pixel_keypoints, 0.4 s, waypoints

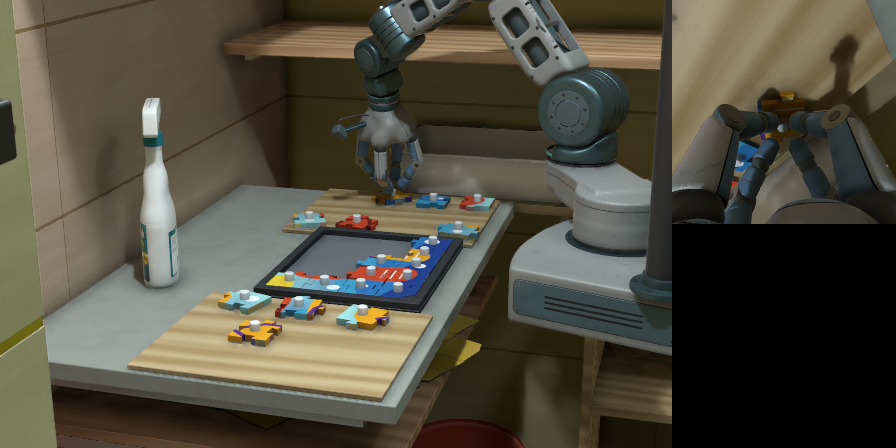R 105 -84 2129, 10 84 54, 31 -54 78, 23, tips 0 -21 158, 21 0 158, 0 21 157, -21 0 158. Base. Camera 614, -2 -95 -30

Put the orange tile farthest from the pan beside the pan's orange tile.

R550358503551450502558431504t500499500i500500500m500500500r501500499 B500500501
